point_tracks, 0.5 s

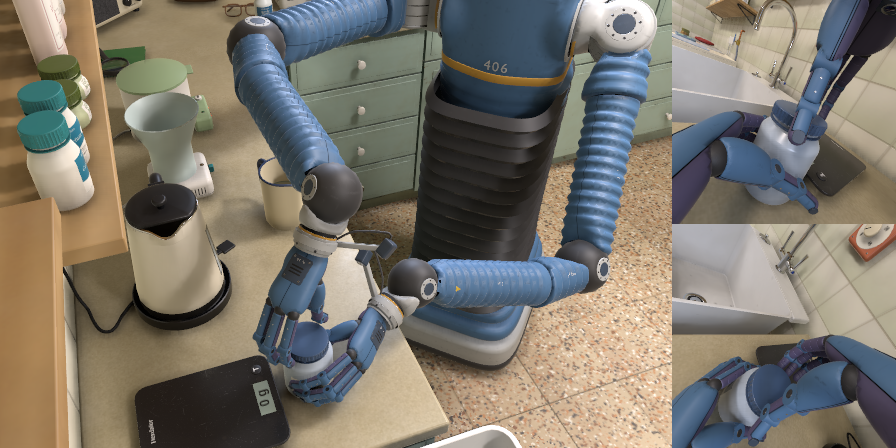R -48 173 991, 1 73 68, -57 56 -60, 81, tips 15 -7 141, 23 90 142, 6 89 142, -10 90 138. L -62 222 1048, -93 34 16, -8 -60 80, 79, tips 15 0 144, 23 -93 142, 6 -94 142, -10 -98 137. Camera 1724, -2 -74 -67
0: (300.4, 283.1, 0.909)
1: (323.1, 314.0, 1.021)
2: (283.7, 357.9, 0.961)
3: (0.015, -0.007, 0.141)
4: (0.023, 0.090, 0.142)
5: (0.006, 0.089, 0.142)
6: (-0.010, 0.090, 0.138)
10: (365.8, 336.3, 1.029)
11: (296.0, 337.1, 1.088)
12: (298.1, 383.6, 1.009)
13: (0.015, 0.000, 0.144)
14: (0.023, -0.093, 0.142)
15: (0.006, -0.094, 0.142)
16: (-0.010, -0.098, 0.137)

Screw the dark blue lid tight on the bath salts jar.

0: (296.4, 282.5, 0.909)
1: (303.4, 316.8, 1.017)
2: (299.0, 355.1, 0.963)
3: (0.015, 0.007, 0.143)
4: (0.022, 0.086, 0.142)
5: (0.006, 0.075, 0.142)
6: (-0.010, 0.079, 0.138)
10: (365.4, 335.9, 1.029)
11: (295.8, 340.1, 1.081)
12: (297.5, 379.5, 1.014)
13: (0.018, -0.043, 0.145)
14: (0.021, -0.057, 0.137)
15: (0.006, -0.073, 0.138)
16: (-0.009, -0.091, 0.137)
